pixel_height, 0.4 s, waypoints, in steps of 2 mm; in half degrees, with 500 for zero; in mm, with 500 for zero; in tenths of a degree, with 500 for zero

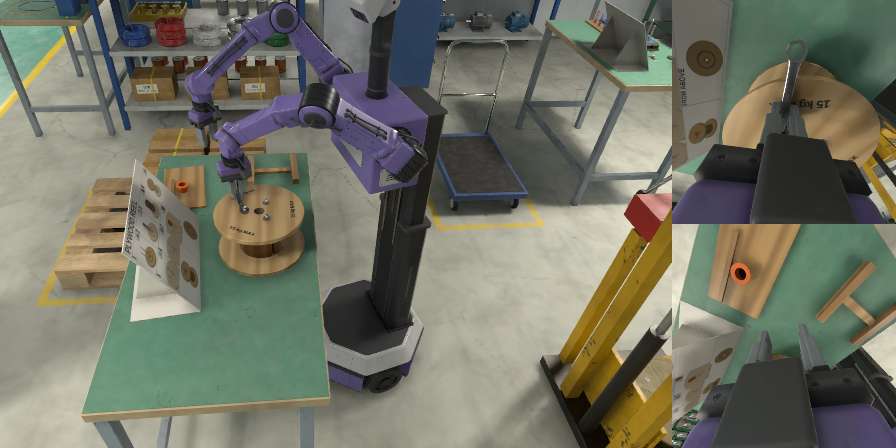R -411 904 1464, 0 100 0, 60 0 80, 40. L -282 955 1230, -1 100 1, 92 1 40, 13. Base. Camera 1981, 2 66 75, 100 -3 0

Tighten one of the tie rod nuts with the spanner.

R208139539 L244192513499536499487 B500500500
